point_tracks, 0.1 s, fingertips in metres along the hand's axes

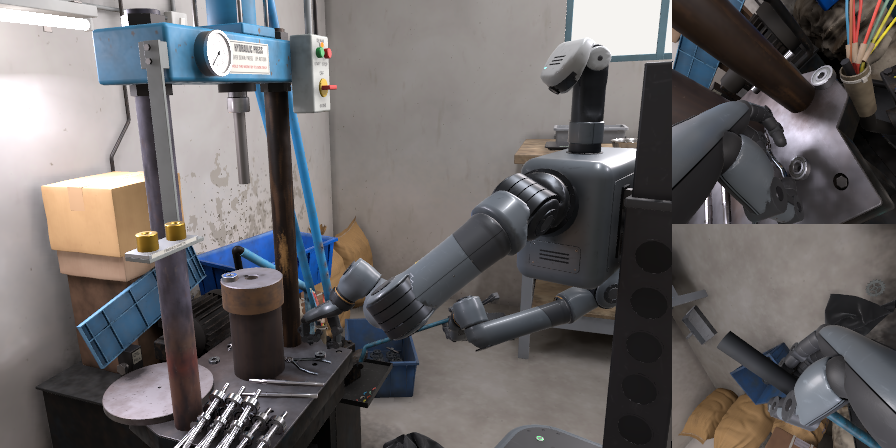R 345 270 1579, -18 -24 96, 23 93 27, 18, tips 17 30 123, 25 64 124, 6 64 124, -14 64 121. L -42 309 1342, -3 99 12, 95 6 -30, 22, tips 17 -20 107, 26 -73 109, 6 -44 75, -13 -40 67. Base. Camera 1168, -4 -97 -24
0: (469.5, 332.5, 1.464)
1: (451.3, 309.2, 1.573)
2: (453.5, 320.6, 1.584)
3 thumb: (0.017, 0.030, 0.123)
4 index: (0.025, 0.064, 0.124)
5 middle: (0.006, 0.064, 0.124)
6 ring: (-0.014, 0.064, 0.121)
10: (319.4, 299.8, 1.328)
11: (326.2, 347.8, 1.335)
12: (310.2, 345.6, 1.348)
13 thumb: (0.017, -0.020, 0.107)
14 index: (0.026, -0.073, 0.109)
15 middle: (0.006, -0.044, 0.075)
16 ring: (-0.013, -0.040, 0.067)
base: (0.000, 0.000, 0.000)

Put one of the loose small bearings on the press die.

4 index: (0.025, 0.065, 0.125)
10: (319.3, 302.3, 1.330)
11: (326.1, 350.2, 1.337)
12: (310.2, 348.0, 1.350)
13 thumb: (0.017, -0.019, 0.107)
14 index: (0.027, -0.073, 0.109)
